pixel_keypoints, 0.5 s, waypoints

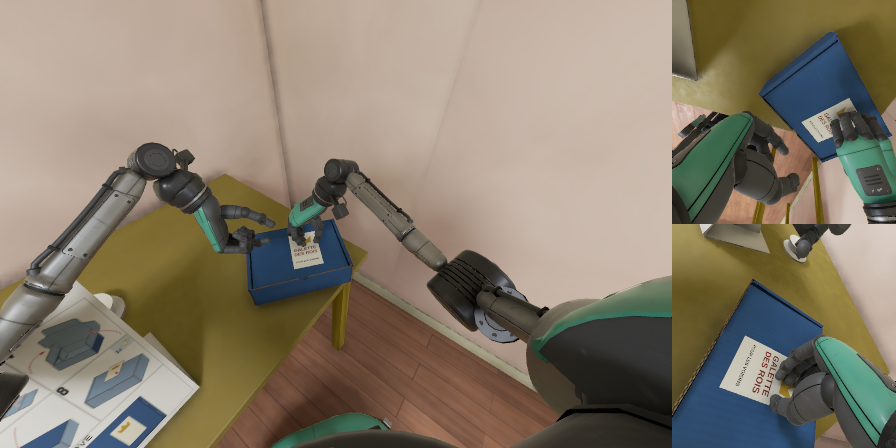R -73 44 662, 8 69 72, -99 14 -3, 19, tips 14 29 125, 21 62 125, 4 63 125, -12 65 122, -27 67 109. L -145 17 508, 89 16 43, 35 -83 -43, 15, tips 15 -26 124, 15 -68 125, 6 -44 74, -10 -41 66, -22 -39 60. Base. Head -18 42. Camera 591, 2 -71 -71

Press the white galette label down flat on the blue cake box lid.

R476451450500501458465508456t500474500i500528500m500527500r500526500l501524500 L346490461418484449412526480t500523500i500477500m500500500r500500499l500500500 B500500500
